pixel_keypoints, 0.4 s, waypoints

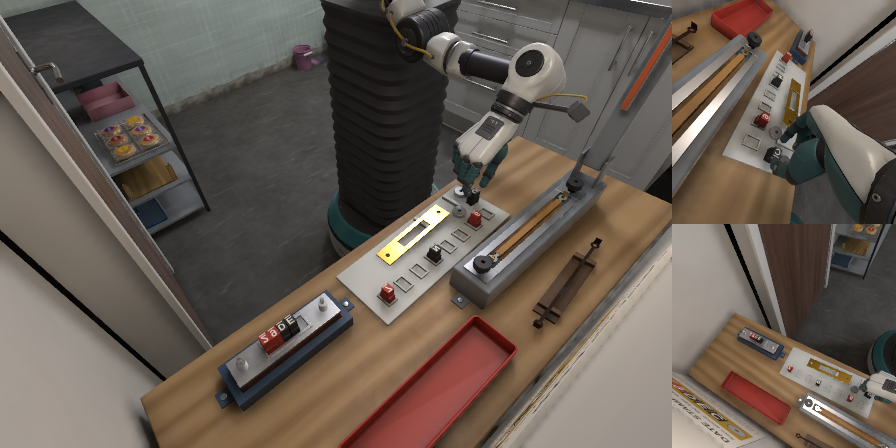R 277 -74 724, 7 68 73, -83 45 -33, 16, tips 15 25 124, 15 69 126, 6 43 74, -10 40 66, -21 39 59. Base. Camera 551, -8 -68 -73

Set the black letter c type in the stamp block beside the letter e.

R650375517644444516630456513t500500500i500500500m500500500r500500499l501500501 B500500500
